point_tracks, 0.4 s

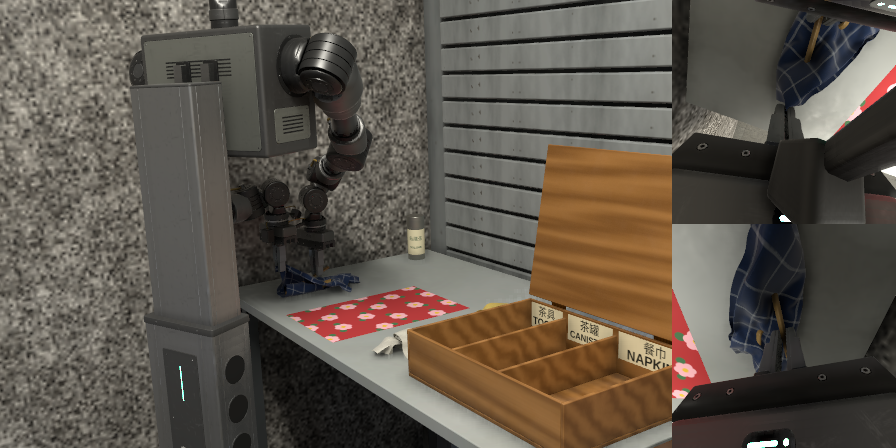R -53 133 2227, 5 98 21, -71 -11 70, 8. L -153 118 2157, 6 98 21, 66 12 -74, 2. Base. Camera 639, -6 -98 -21
0: (313.8, 228.6, 2.202)
1: (319.7, 270.5, 2.217)
2: (312.9, 269.0, 2.237)
10: (276.2, 223.4, 2.132)
11: (281.8, 266.5, 2.149)
12: (277.0, 265.2, 2.165)
base: (0.000, 0.000, 0.000)

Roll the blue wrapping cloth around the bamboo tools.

0: (317.6, 227.9, 2.203)
1: (322.5, 269.4, 2.221)
2: (317.8, 268.3, 2.236)
10: (276.2, 223.4, 2.132)
11: (281.6, 266.4, 2.150)
12: (277.2, 265.2, 2.165)
